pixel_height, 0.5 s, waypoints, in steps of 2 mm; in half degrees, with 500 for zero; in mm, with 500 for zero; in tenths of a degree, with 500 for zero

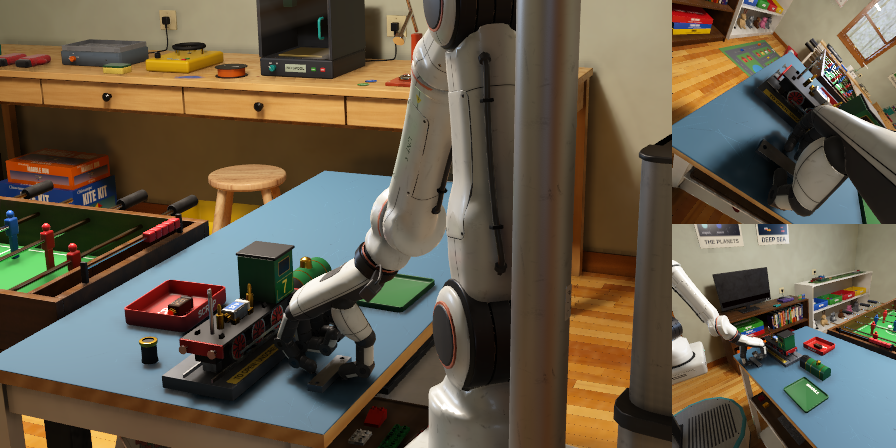R -32 702 1477, 5 99 11, -91 1 41, 20, tips 24 38 155, 24 96 156, 9 62 105, -14 57 94, -31 55 85. Base. Camera 1482, -1 30 95, 100 3 0

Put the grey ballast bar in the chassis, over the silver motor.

R329375390500500500493t500505500i500495500m500500500r500500500l500500500 B500500500
